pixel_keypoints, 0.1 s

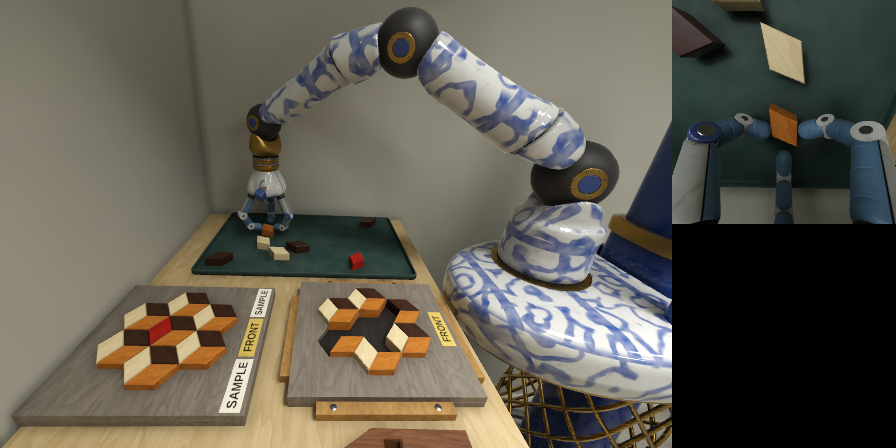R -167 9 754, -5 91 41, -89 -23 39, 34, tips 0 -24 133, 22 13 133, -22 13 132. Base. Camera 338, 5 -91 -41

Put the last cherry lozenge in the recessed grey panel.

R430434500440507502425500498t500502500i496497500m503499500 B500500500
